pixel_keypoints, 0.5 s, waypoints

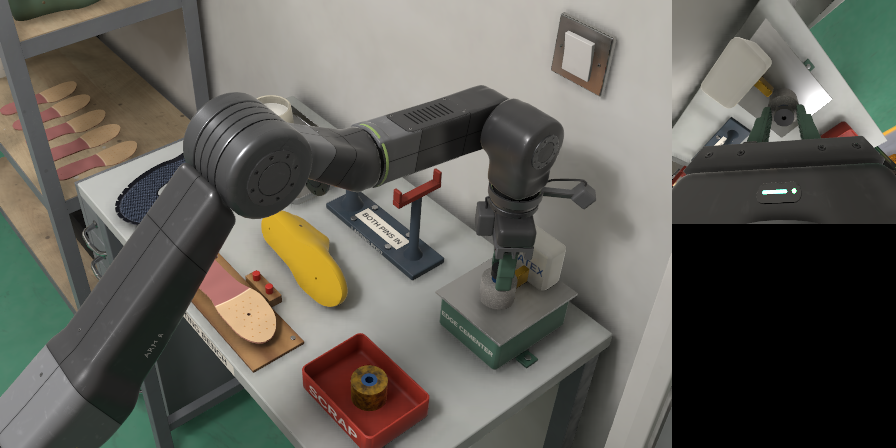R 231 65 1179, 1 76 65, -4 65 -76, 35. Base. Camera 953, -1 -75 -66

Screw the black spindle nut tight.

R675469499658554494670582505 B500500500
